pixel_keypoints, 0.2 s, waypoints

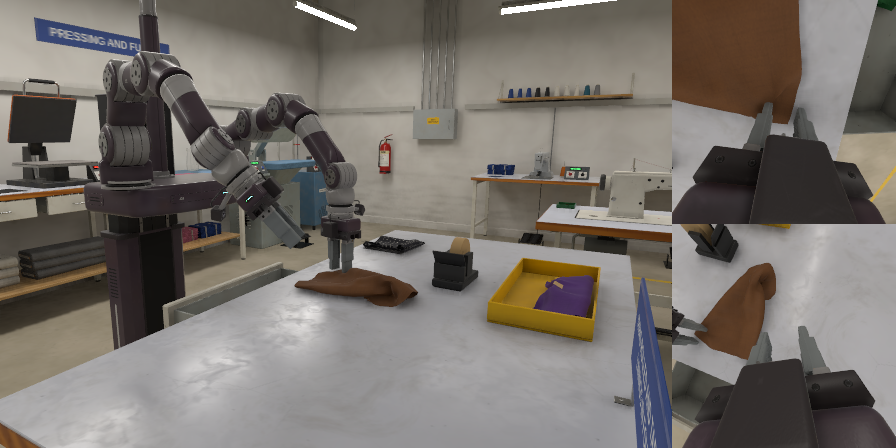R -81 24 897, 67 74 10, -6 19 -98, 40. L 12 104 1167, 0 99 17, -70 -12 70, 33. Base. Camera 1195, 0 -98 -19

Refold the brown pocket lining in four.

R415448500 L504493501496561501511566501 B500500500
